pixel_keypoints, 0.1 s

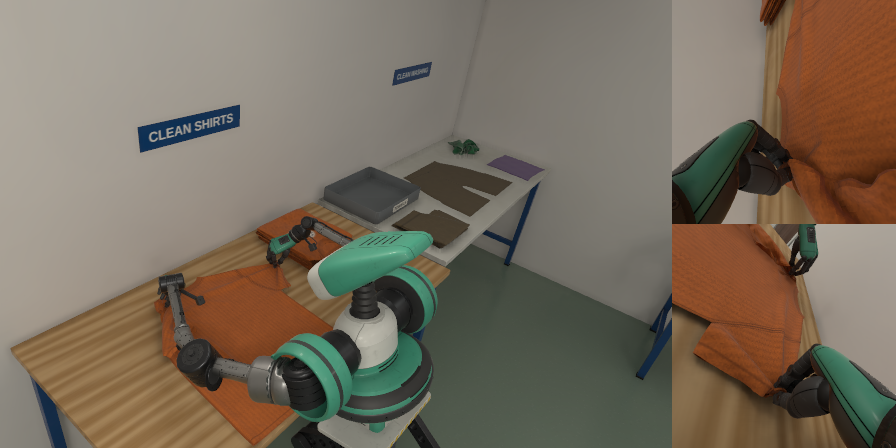R -237 158 1899, -26 73 63, -89 7 -45, 0, tips 15 38 125, 21 51 126, 4 50 125, -13 47 122, -28 49 110. L -568 268 1631, -52 70 49, -14 50 -86, 0, tips 15 -40 124, 21 -54 127, 4 -54 126, -13 -56 123, -29 -58 111. Base. Camera 1964, 11 -85 -51

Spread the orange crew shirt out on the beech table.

R445526500t505535482i497480491m500492496r500500500l500500500 L346581500328625487337605512t500527500i500474498m500478499r501478499l502478499 B500500500
